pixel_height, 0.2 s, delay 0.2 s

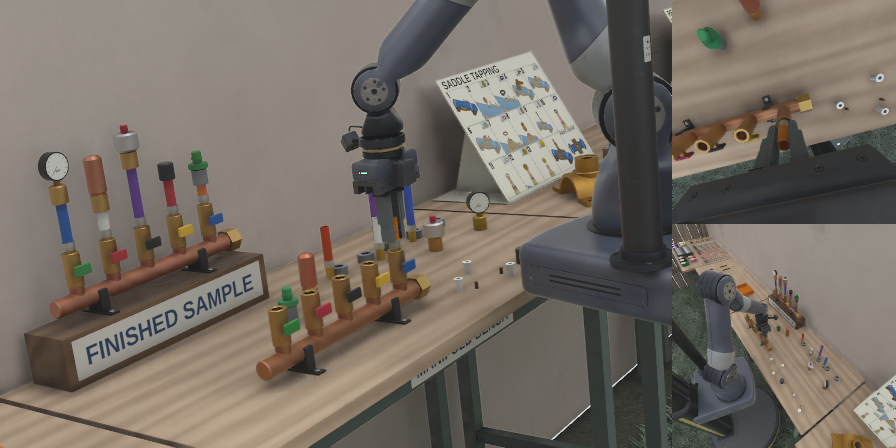R 33 430 1649, 0 100 0, 61 0 79, 15. Base. Camera 562, -3 24 97, 99 13 0

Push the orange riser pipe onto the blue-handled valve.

R392232131499500499523 B500500500
